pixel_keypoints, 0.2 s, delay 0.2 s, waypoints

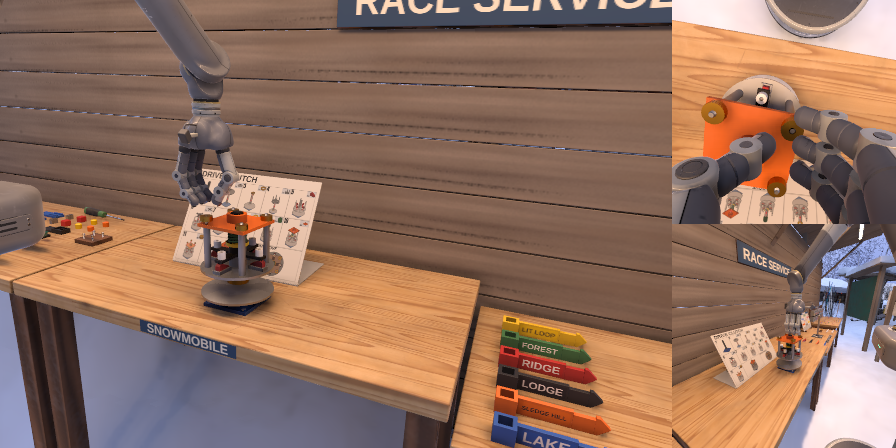R -288 -66 1006, -5 96 27, -96 -12 25, 15, tips 0 -20 176, 30 18 178, 0 18 178, -30 18 178. Base. Camera 496, 5 -96 -27

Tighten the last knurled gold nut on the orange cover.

R368383508376461519364463496t500500500i500500500m500499500r500500501 B499500500
